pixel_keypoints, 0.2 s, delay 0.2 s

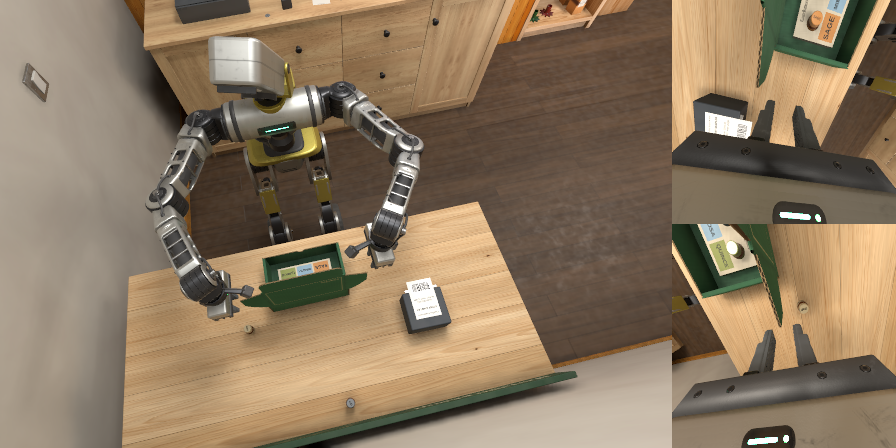R -277 216 956, 11 41 90, 20 88 -43, 26. L 103 97 986, -7 45 89, -23 -87 43, 26. Base. Camera 1132, -4 -43 -90

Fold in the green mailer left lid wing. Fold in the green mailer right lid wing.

R379601500397605500399629500 L546545490534558490539581490
